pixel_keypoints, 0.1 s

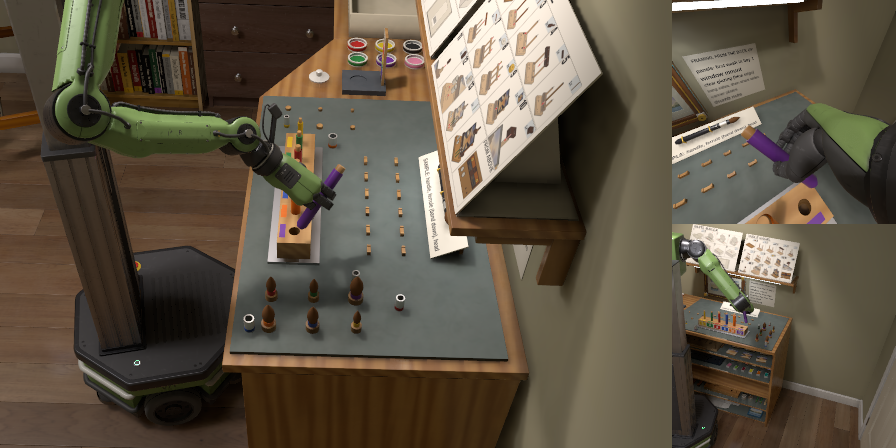R -29 -60 1463, 35 27 90, 69 58 -44, 17, tips 15 30 124, 24 62 125, 6 62 125, -10 42 56. Base. Camera 1972, 4 -71 -70

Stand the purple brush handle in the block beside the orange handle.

R459439498479448498488457503t502517495i499493498m499492497r500500500 B500500500
